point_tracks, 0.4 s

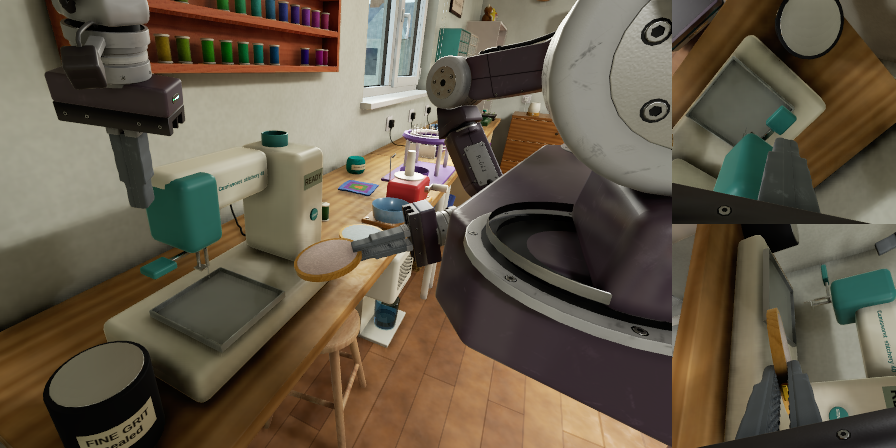R 43 49 648, -97 26 1, -24 -87 -44, 10. L -243 -36 437, -16 79 59, -99 -12 -10, 0. Camera 444, 4 -91 -42
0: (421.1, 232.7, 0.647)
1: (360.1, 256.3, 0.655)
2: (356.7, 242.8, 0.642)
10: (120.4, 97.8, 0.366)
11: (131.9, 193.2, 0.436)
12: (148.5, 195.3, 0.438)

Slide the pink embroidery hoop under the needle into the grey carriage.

0: (374.0, 235.8, 0.619)
1: (312.2, 264.8, 0.613)
2: (308.7, 255.8, 0.603)
10: (124.7, 143.0, 0.390)
11: (139.2, 220.1, 0.470)
12: (152.5, 224.6, 0.468)
